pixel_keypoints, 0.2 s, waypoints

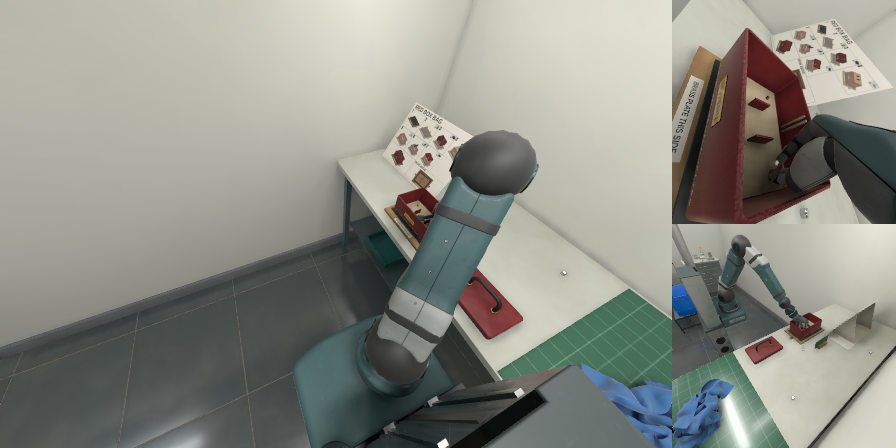R 401 3 873, 21 66 72, 30 -75 60, 3, tips 15 35 124, 15 61 126, 7 45 63. Base. Head -23 49. Camera 712, 0 -65 -76

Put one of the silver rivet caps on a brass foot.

R605466500601501504601498496t500499500i500501500m500500500 B500500500
